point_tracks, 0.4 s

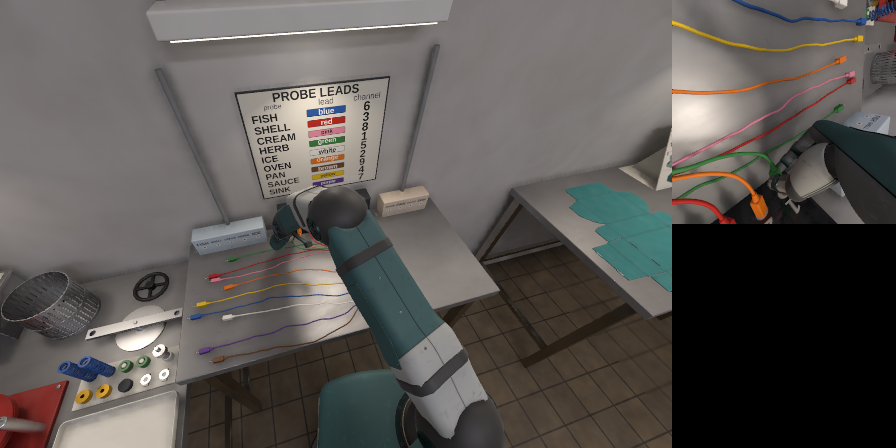R -169 53 981, 26 -7 96, -79 55 25, 1, tips 16 35 124, 16 57 127, 7 46 62. Base. Head 0 48. Camera 1661, 0 -67 -74
0: (273.7, 241.9, 0.866)
1: (291.4, 235.8, 0.979)
2: (287.0, 238.9, 0.984)
3: (0.016, 0.035, 0.124)
4: (0.016, 0.057, 0.127)
5: (0.007, 0.046, 0.062)
base: (0.000, 0.000, 0.000)
head: (-0.009, 0.839)

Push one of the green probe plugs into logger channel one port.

0: (272.5, 239.5, 0.868)
1: (290.5, 234.3, 0.981)
2: (286.4, 237.2, 0.986)
3: (0.018, 0.052, 0.119)
4: (0.019, 0.040, 0.120)
head: (-0.009, 0.837)
